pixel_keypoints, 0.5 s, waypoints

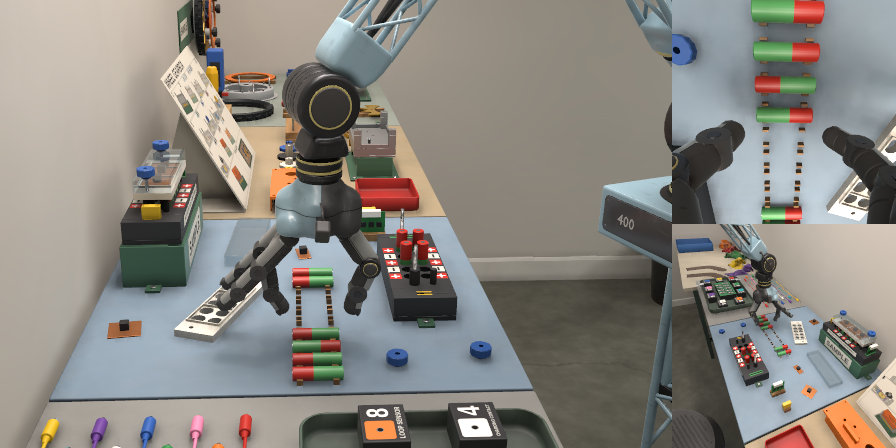R -26 103 1142, -2 93 37, -100 -2 -3, 74, tips 0 -49 176, 30 122 160, 0 47 178, -30 122 159. Camera 558, 0 -94 -35

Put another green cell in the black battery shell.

R481503505515625504443625502t500500500i500504496m500500500r500502498
